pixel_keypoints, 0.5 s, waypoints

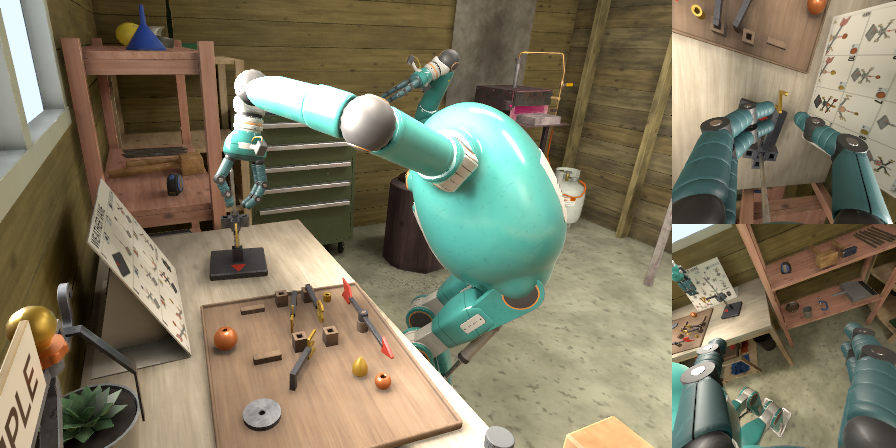R 193 -431 1515, -83 55 -9, -22 -17 96, 126, tips 0 -75 146, 12 74 147, -12 74 147. L -206 -50 954, -15 98 15, -83 -4 -56, 21, tips 0 20 146, 12 -18 146, -12 -19 147. Base. Camera 525, 2 -93 -37

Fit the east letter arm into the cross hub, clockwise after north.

R584281499563305499549312499 L434403430411488421420489434t500499500i500501500m500500499 B500500500
